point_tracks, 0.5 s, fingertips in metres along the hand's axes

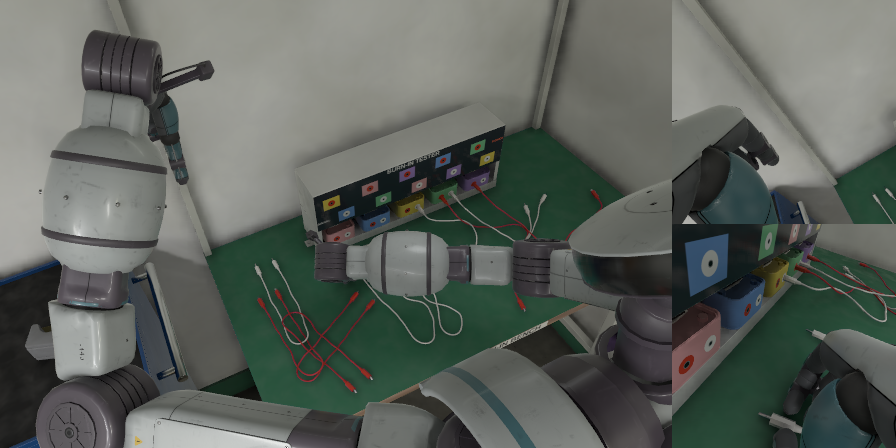R 62 134 1506, -9 49 87, 87 -38 31, 7, tips 24 38 133, 27 77 134, 9 55 92. L -280 -126 952, 8 68 73, 43 63 -64, 84, tips 22 14 152, 22 -126 154, 8 -55 93. Base. Camera 1190, -8 -68 -73
0: (364.8, 253.5, 1.402)
1: (354.0, 275.5, 1.502)
2: (362.8, 271.4, 1.510)
3 thumb: (0.024, 0.038, 0.133)
4 index: (0.027, 0.077, 0.134)
5 middle: (0.009, 0.055, 0.092)
10: (145.6, 87.2, 0.865)
11: (176.4, 165.8, 0.918)
12: (161.5, 132.1, 0.985)
13 thumb: (0.022, 0.014, 0.152)
14 index: (0.022, -0.126, 0.154)
15 middle: (0.008, -0.055, 0.093)
base: (0.000, 0.000, 0.000)

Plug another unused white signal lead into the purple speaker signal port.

0: (364.9, 253.9, 1.403)
1: (355.2, 275.4, 1.504)
2: (361.7, 272.4, 1.510)
3 thumb: (0.026, 0.056, 0.125)
4 index: (0.029, 0.061, 0.128)
5 middle: (0.009, 0.054, 0.085)
10: (145.3, 86.8, 0.865)
11: (176.2, 165.4, 0.919)
12: (161.3, 131.8, 0.985)
14 index: (0.022, -0.130, 0.153)
15 middle: (0.008, -0.054, 0.093)
